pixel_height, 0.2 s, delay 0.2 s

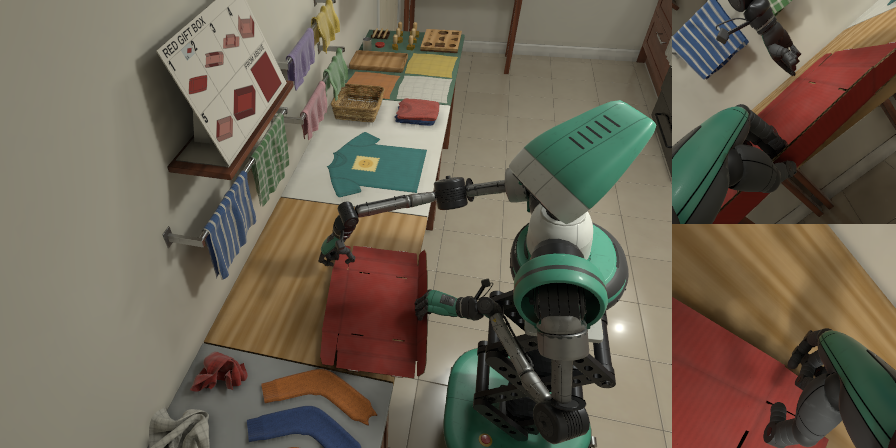R -55 1255 1143, 34 94 -5, -92 34 17, 27, tips 16 18 106, 16 76 108, 6 44 74, -10 40 66, -21 39 60. L 198 1279 964, -45 87 20, 79 49 -37, 0, tips 15 -42 124, 18 -56 126, 4 -52 124, -12 -49 120, -27 -49 109. Base. Camera 1303, -4 68 73, 100 6 0

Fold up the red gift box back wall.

R339264049500500501501t500500500i500500500m500500500l500500500 L423310022500500501500t502474487i501519492m501505498r500499500l500500500 B500500500
